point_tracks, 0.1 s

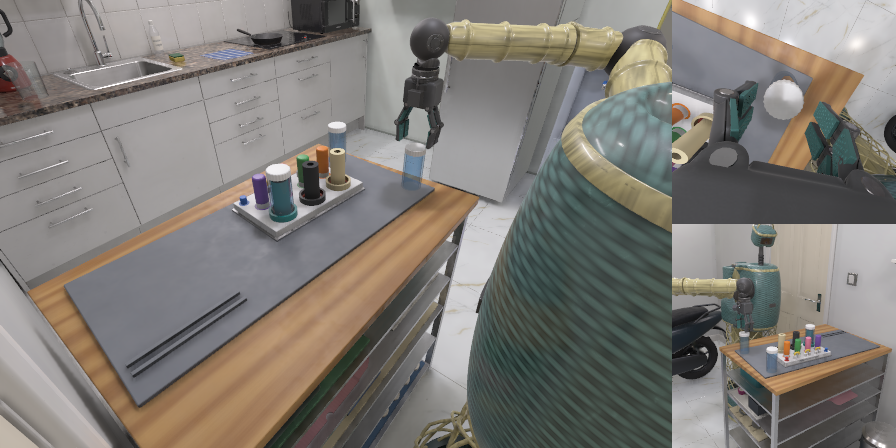R 213 -229 947, 1 80 60, 80 35 -48, 74. Base. Camera 546, -2 -80 -60
0: (422.1, 89.2, 0.875)
1: (400.2, 131.8, 0.970)
2: (432.7, 140.1, 0.925)
base: (0.000, 0.000, 0.000)

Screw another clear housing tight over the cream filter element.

0: (422.6, 89.7, 0.880)
1: (400.7, 132.1, 0.975)
2: (433.1, 140.3, 0.929)
